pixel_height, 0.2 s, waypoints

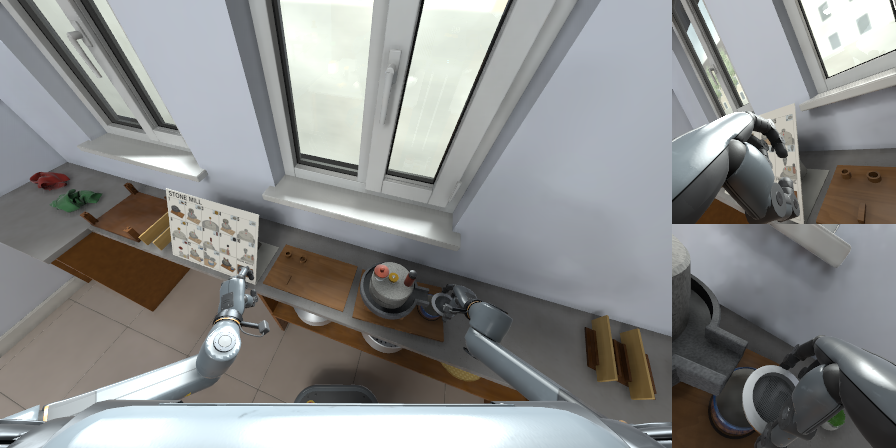R 382 768 284, -14 99 4, 38 1 92, 57, tips 17 -5 124, 28 91 125, 6 45 64, -13 42 57. L -253 638 295, 9 81 57, 37 51 -78, 13, tips 17 -26 108, 26 -67 109, 6 -44 75, -13 -40 67. Base. Head 0 50. Camera 848, 0 77 64, 100 0 0

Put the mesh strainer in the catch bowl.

R445303080500500500485t501510502i499490500m500500500r500499500 L251284211500500500501t500501500i500500500m500500499r500500499 B500500500 E501500
